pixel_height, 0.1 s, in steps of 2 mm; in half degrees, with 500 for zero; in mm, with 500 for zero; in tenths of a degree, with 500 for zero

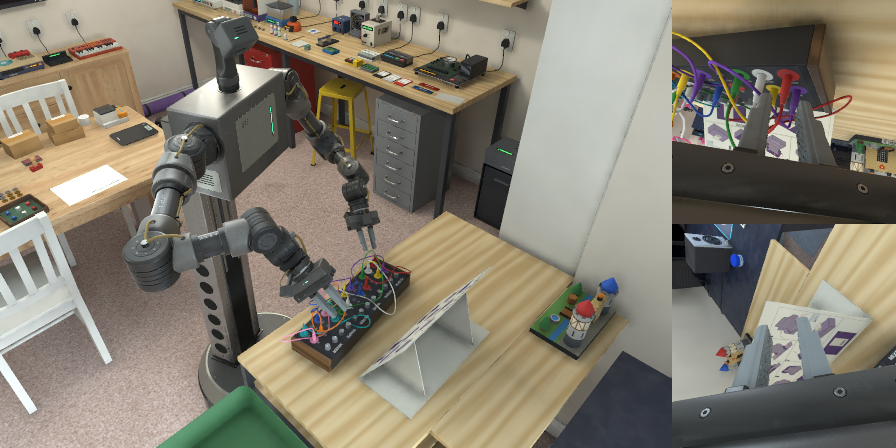R -11 930 854, 64 71 -29, -75 66 -3, 25. L 99 1204 1399, 24 71 -67, 92 5 38, 24. Base. Camera 2115, -1 62 79, 100 2 0

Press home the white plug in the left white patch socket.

R337308592 L365242463501492499500
